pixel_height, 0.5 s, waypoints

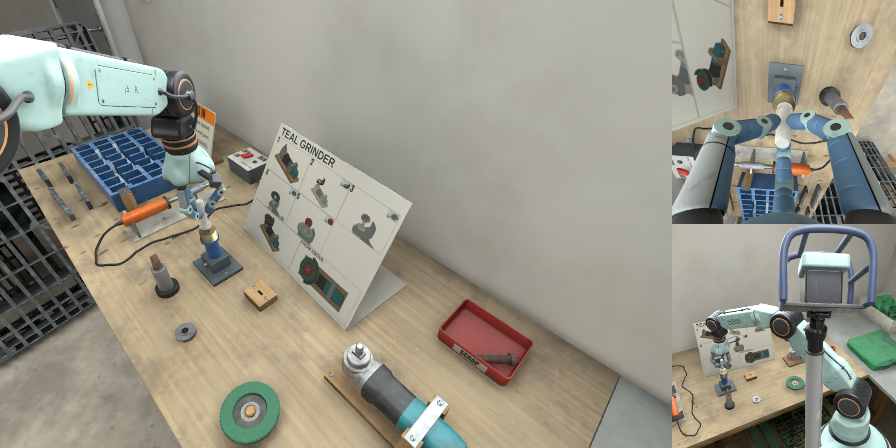R -279 485 597, 0 100 1, -94 1 -35, 9, tips 0 -13 143, 11 5 143, -11 6 143. Base. Camera 664, 1 66 75, 100 -1 0

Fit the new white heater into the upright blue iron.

R201212170500500500512t500523484i470483474m531483473 B500500500
